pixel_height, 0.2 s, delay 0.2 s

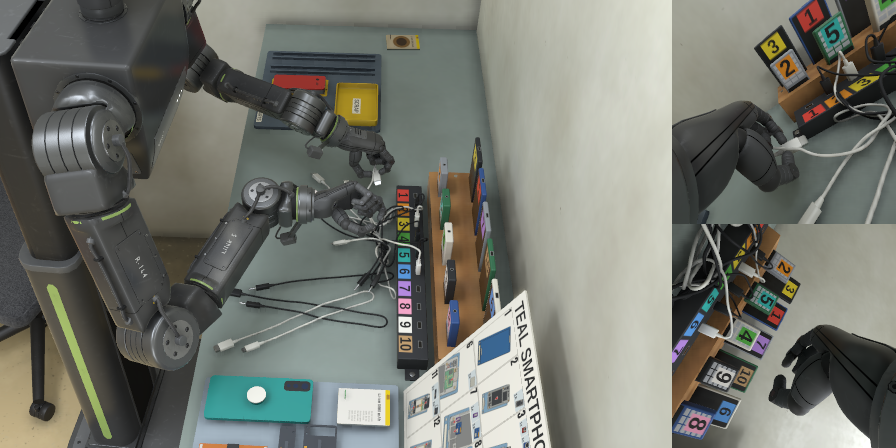R 78 956 952, 79 14 -60, 62 -17 77, 5, tips 15 27 91, 15 52 92, 5 36 62, -9 34 55, -18 33 50. L 88 1072 1205, 31 94 -12, -95 30 -6, 5, tips 14 -26 90, 15 -49 92, 5 -38 54, -9 -35 49, -18 -35 44. Base. Camera 1109, 0 71 71, 100 0 0

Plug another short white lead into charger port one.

R388198142500499500499t500500500i500499500m499500500r500500500l500500500 L378174047527526482495t500495498i501505498m500500500r500500500l501500500 B500500500
